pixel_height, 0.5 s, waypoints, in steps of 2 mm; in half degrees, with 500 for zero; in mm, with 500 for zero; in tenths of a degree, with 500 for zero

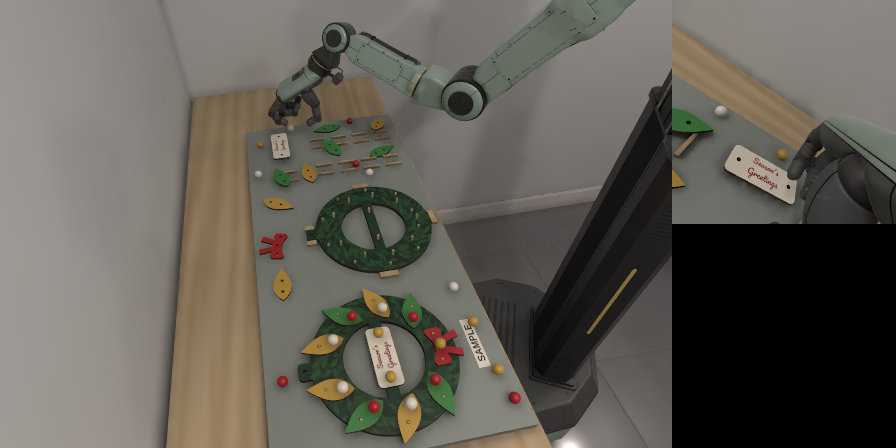R -130 696 1055, -1 100 -1, -100 -1 -6, 31, tips 22 21 133, 22 89 130, 8 52 90, -14 49 80. Base. Camera 1636, -2 72 69, 100 3 0

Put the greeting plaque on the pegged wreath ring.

R282134455500491503498t500502496i500501500m500500501r500500500 B500500500
